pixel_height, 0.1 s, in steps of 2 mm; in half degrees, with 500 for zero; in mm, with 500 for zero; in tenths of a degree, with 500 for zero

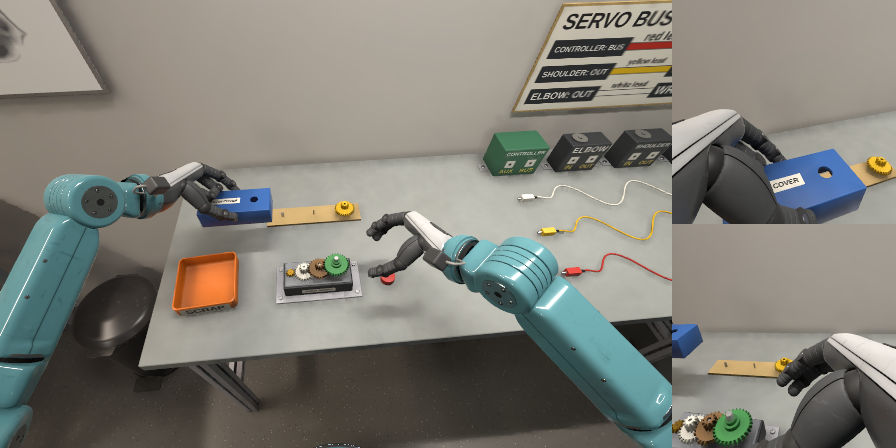R 67 459 303, -71 71 6, 8 0 100, 62, tips 15 8 125, 22 85 126, 4 85 126. L -189 445 399, 67 74 6, 9 0 -100, 31, tips 15 -17 124, 14 -81 125, 6 -45 63. Base. Camera 1334, 0 79 62, 100 0 0

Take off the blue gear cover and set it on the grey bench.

R375250438500500500501t500500500i500500500m500500500 L216198437500500500485t502468491i504532492m500500501 B500500500
